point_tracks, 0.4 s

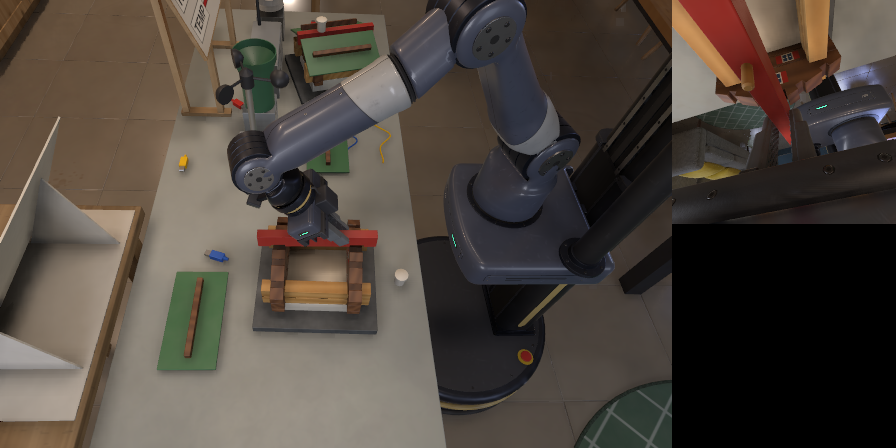R 8 16 780, 54 46 70, -2 -83 56, 15. Base. Camera 839, 5 -57 -82
0: (298.4, 198.3, 0.696)
1: (340.1, 241.0, 0.771)
2: (339.5, 224.1, 0.790)
base: (0.000, 0.000, 0.000)

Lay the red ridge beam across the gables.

0: (298.9, 199.9, 0.704)
1: (339.7, 239.9, 0.782)
2: (339.7, 230.3, 0.793)
